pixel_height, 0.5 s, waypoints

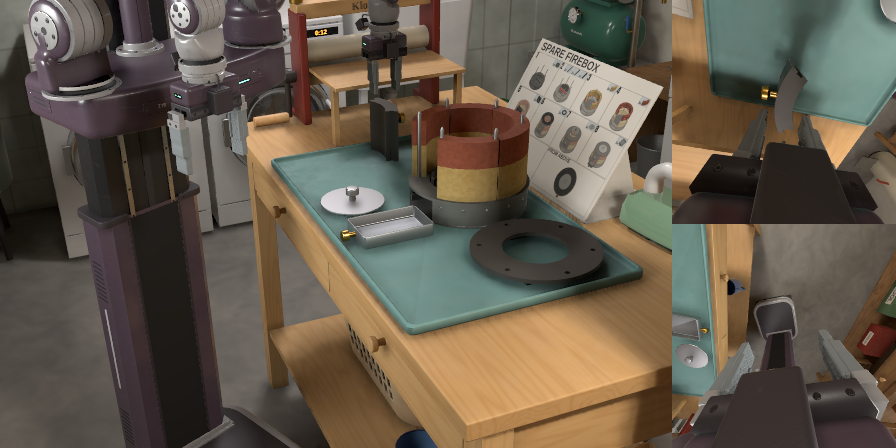R -211 488 1234, 0 100 0, -72 0 -69, 94. L 89 618 1958, -1 100 0, -92 -1 -38, 46. Base. Camera 792, -2 45 90, 100 4 0

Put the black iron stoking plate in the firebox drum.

R212154304 L386108123500500499500 B500500500
